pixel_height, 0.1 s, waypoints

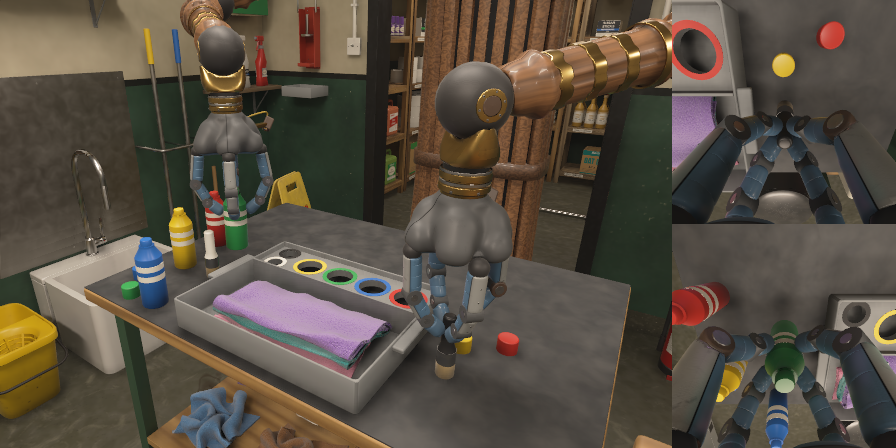R -198 298 847, 0 100 0, 19 0 -98, 38, tips 0 -29 179, 30 0 179, 0 29 179, -29 0 179. L 148 343 514, 0 100 0, 98 0 18, 13, tips 0 18 178, 16 0 180, 0 -15 179, -16 0 180. Base. Camera 428, 0 37 93, 100 0 0

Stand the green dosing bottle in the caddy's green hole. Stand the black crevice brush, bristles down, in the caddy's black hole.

R233198143500500500485t500508496i489500495m501488495r509501496 L448321085500500500488t500493496i485500492m500512493r515500493 B500500500
